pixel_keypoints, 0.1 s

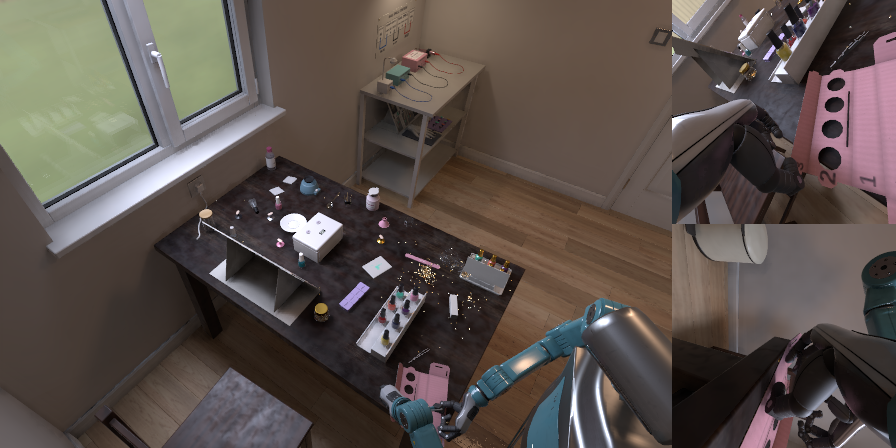R 311 602 1246, -75 30 59, -27 67 -69, 21, tips 15 22 106, 17 71 107, 6 43 74. L 167 562 1231, 2 74 68, 49 58 -65, 22, tips 17 -21 106, 17 -73 108, 6 -44 74. Base. Camera 2058, 0 -71 -71

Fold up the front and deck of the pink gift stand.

R635791506600779509599804504t505499501i499504502m500500500 L558749505558783508552769503t500500500i500500500m500500501 B500500500
